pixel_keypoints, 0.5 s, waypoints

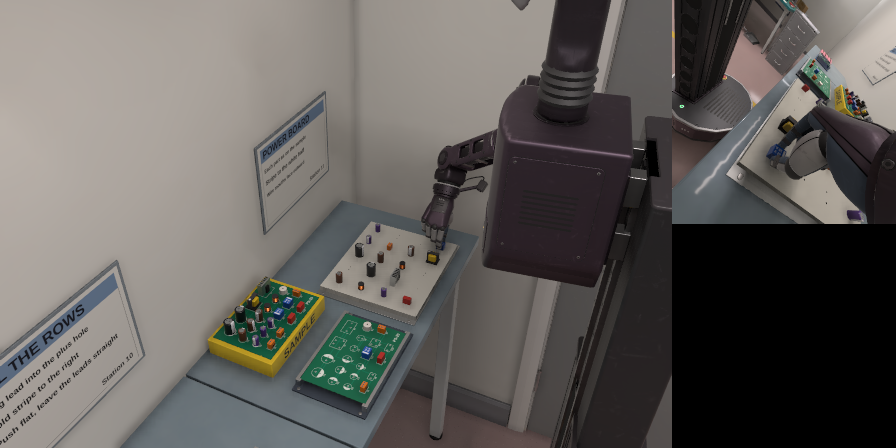R 255 47 1564, 3 81 58, -46 53 -71, 3, tips 13 28 104, 13 49 105, 6 36 57, -8 34 51, -18 33 46. Base. Camera 1792, -3 -81 -59

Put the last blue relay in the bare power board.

R607460495604519494602524498t503527487i506473486m500501496r500500497l500501498 B500500500
